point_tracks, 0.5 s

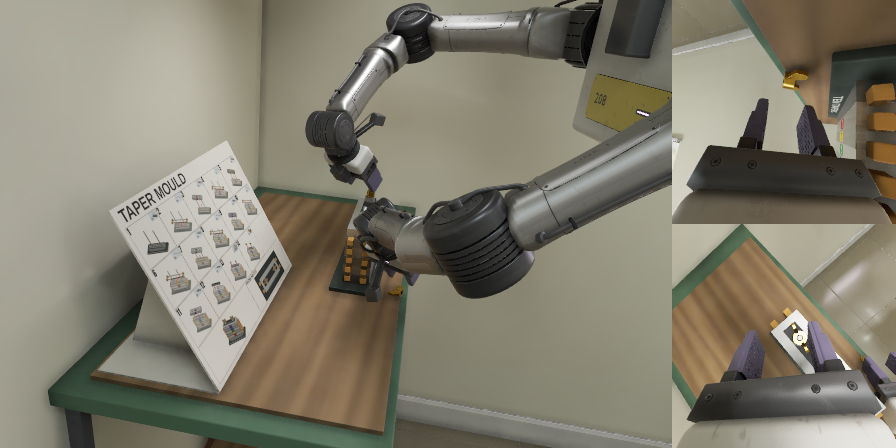R 61 -100 1156, 42 48 77, 74 31 -60, 55. L 137 95 1057, 34 54 77, -78 -29 55, 38. Base. Camera 542, 8 -92 -38
0: (340.2, 145.2, 1.064)
1: (349.9, 173.4, 1.179)
2: (375.9, 182.3, 1.134)
10: (387.0, 239.2, 0.965)
11: (390.7, 265.2, 1.073)
12: (415.0, 275.1, 1.041)
base: (0.000, 0.000, 0.000)

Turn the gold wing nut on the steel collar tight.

0: (328.3, 142.8, 1.078)
1: (338.7, 170.8, 1.192)
2: (364.1, 179.4, 1.148)
10: (386.8, 239.1, 0.964)
11: (390.5, 265.2, 1.072)
12: (414.8, 275.0, 1.040)
